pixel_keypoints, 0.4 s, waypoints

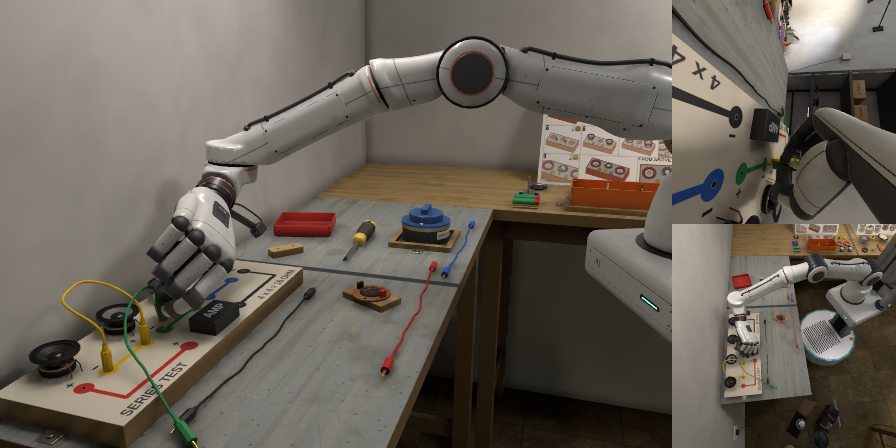R -254 124 881, -62 75 -22, 50 16 -85, 0, tips 25 51 154, 27 78 158, 9 64 89, -14 61 80, -31 59 72. Base. Camera 1232, -2 -96 -29

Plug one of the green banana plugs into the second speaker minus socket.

R378533501321626504325633499t502510495i501491496m500500500r500500500l500501499 B500500500
